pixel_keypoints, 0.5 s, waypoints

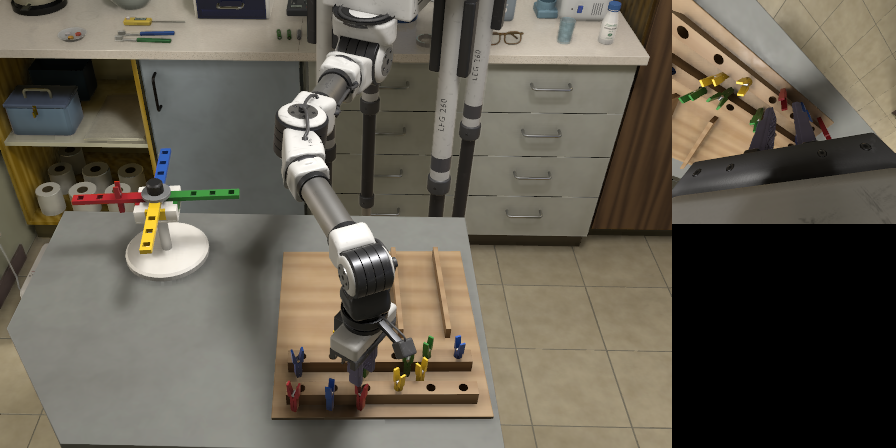R 41 232 1148, 0 75 66, -59 53 -61, 24. Base. Camera 1030, 0 -76 -64

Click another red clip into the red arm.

R526669529531726527517755526 B500500500
